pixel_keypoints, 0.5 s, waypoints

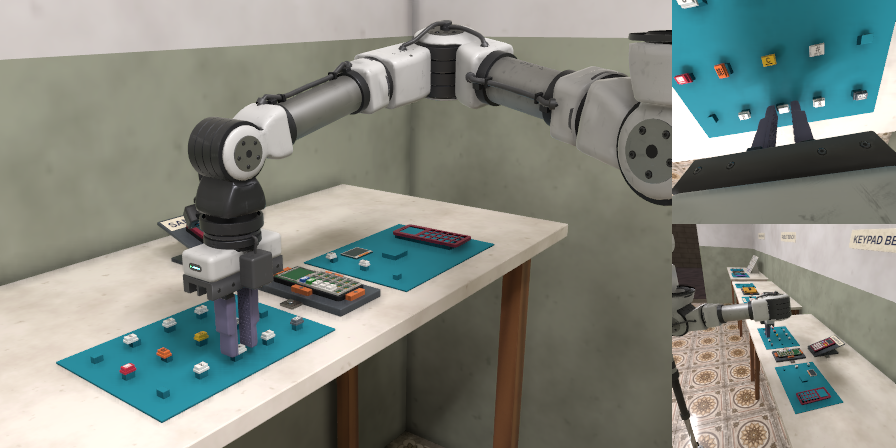R -112 134 811, 1 96 29, 61 -24 76, 20. Base. Camera 386, -1 -96 -29

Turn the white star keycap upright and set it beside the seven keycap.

R397518499393672503412658494
